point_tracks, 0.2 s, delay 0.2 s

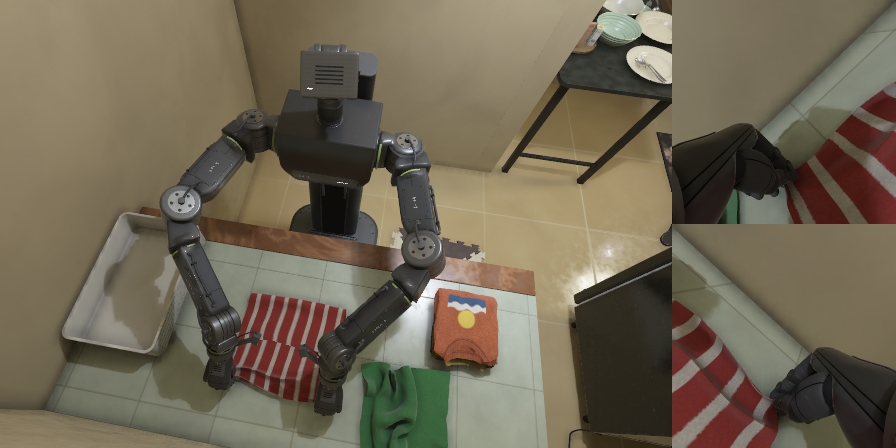R -270 396 947, -2 46 89, -19 87 -46, 0, tips 12 40 103, 19 43 106, 4 35 104, -10 38 102, -23 40 92. L -32 443 928, -2 46 89, 18 -87 46, 0, tips 12 -42 103, 18 -39 104, 2 -42 107, -11 -38 102, -23 -40 92. Base. Camera 1909, 2 -46 -89
0: (217.5, 372.2, 0.841)
1: (231.0, 373.0, 0.952)
2: (228.5, 381.2, 0.943)
3: (0.012, 0.040, 0.103)
4: (0.019, 0.043, 0.106)
5: (0.004, 0.035, 0.104)
6: (-0.010, 0.038, 0.102)
7: (-0.023, 0.040, 0.092)
10: (321.5, 397.3, 0.821)
11: (323.0, 395.0, 0.932)
12: (321.4, 403.6, 0.923)
13: (0.012, -0.042, 0.103)
14: (0.018, -0.039, 0.104)
15: (0.002, -0.042, 0.107)
16: (-0.011, -0.038, 0.102)
17: (-0.023, -0.040, 0.092)
base: (0.000, 0.000, 0.000)

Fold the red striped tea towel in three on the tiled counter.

0: (216.1, 364.6, 0.823)
1: (229.4, 368.1, 0.933)
2: (226.8, 376.4, 0.923)
3: (0.018, 0.069, 0.083)
4: (0.015, 0.021, 0.094)
5: (0.004, 0.028, 0.100)
10: (322.8, 388.4, 0.805)
11: (323.6, 389.0, 0.914)
12: (322.0, 397.8, 0.904)
13: (0.018, -0.071, 0.083)
14: (0.015, -0.020, 0.094)
15: (0.005, -0.029, 0.099)
